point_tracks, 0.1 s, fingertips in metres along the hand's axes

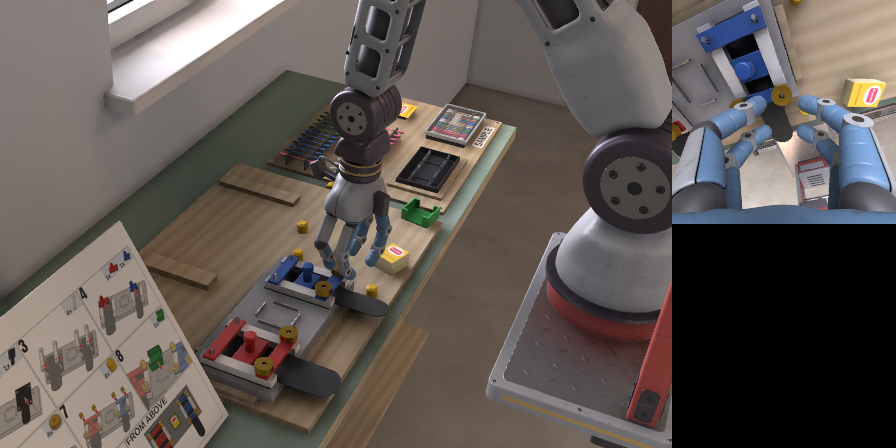R 23 52 1372, -7 83 56, 67 -38 64, 32, tips 19 -25 146, 18 23 146, -18 23 146, -18 -22 146. Camera 899, 6 -83 -56
0: (357.0, 190.1, 1.305)
1: (338.9, 265.0, 1.356)
2: (361.8, 251.0, 1.389)
3 thumb: (0.019, -0.025, 0.146)
4 index: (0.018, 0.023, 0.146)
5 middle: (-0.018, 0.023, 0.146)
6 ring: (-0.018, -0.022, 0.146)

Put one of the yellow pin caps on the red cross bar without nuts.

0: (366.6, 185.1, 1.308)
1: (353.7, 260.9, 1.357)
2: (365.5, 245.6, 1.392)
3 thumb: (0.019, -0.020, 0.145)
4 index: (0.018, 0.015, 0.144)
5 middle: (-0.018, 0.014, 0.144)
6 ring: (-0.018, -0.014, 0.144)
